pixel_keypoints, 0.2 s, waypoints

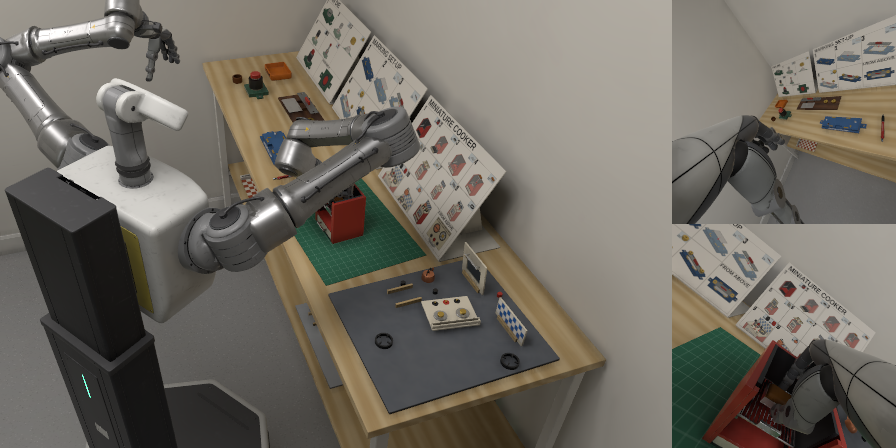R 13 -63 1754, 14 72 68, 91 -37 20, 11, tips 15 31 134, 17 68 135, 7 49 68, -11 47 60. L -469 -424 1727, -3 78 63, -30 59 -75, 104, tips 9 10 133, 25 -112 135, 6 -113 135, -11 -113 131. Base. Camera 1148, 3 -78 -63

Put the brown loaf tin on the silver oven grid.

R498415501501467502507464501t502511497i501490497m500500500r500500500 B500500500
